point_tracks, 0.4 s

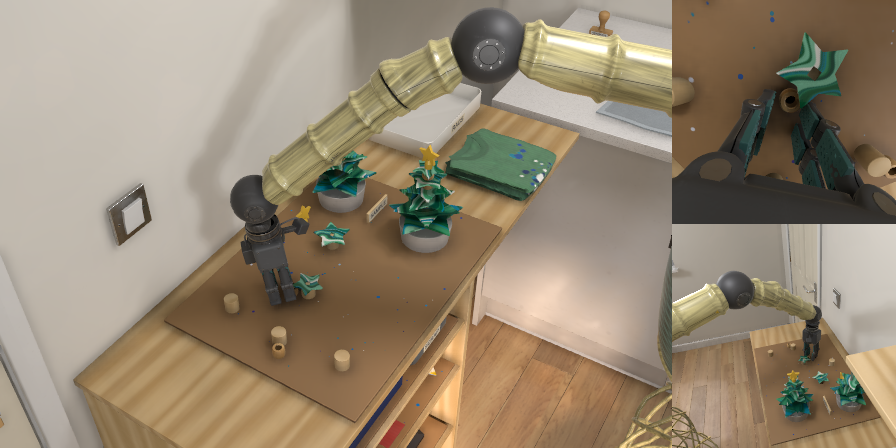R -110 125 1582, 15 73 66, 20 64 -75, 32. Camera 1151, -3 -76 -65
0: (266.5, 242.6, 1.502)
1: (277.2, 277.2, 1.601)
2: (281.1, 295.6, 1.562)

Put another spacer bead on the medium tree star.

0: (267.0, 243.1, 1.502)
1: (278.1, 279.8, 1.596)
2: (281.0, 293.3, 1.568)
